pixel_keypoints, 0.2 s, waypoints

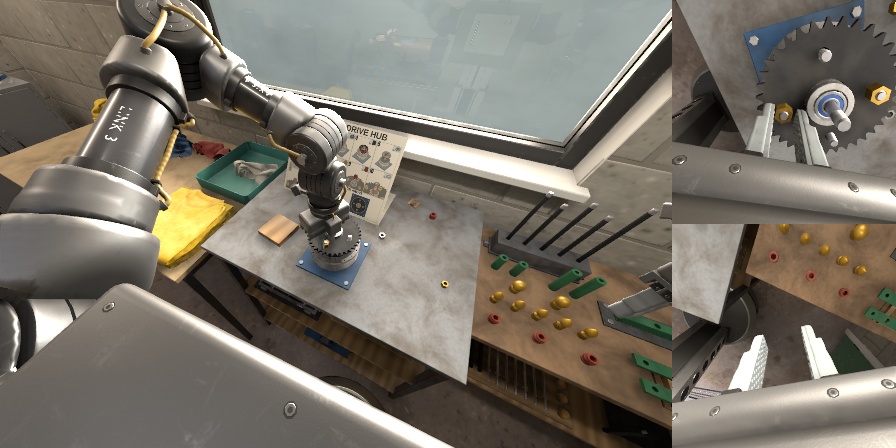R 477 132 358, 0 66 75, 98 -14 12, 39. L -26 46 590, 0 66 76, 81 -44 38, 22. Base. Head 22 49. Camera 607, 0 -66 -75

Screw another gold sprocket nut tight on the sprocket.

R879565499 L487457457496503470481518457 B500500500
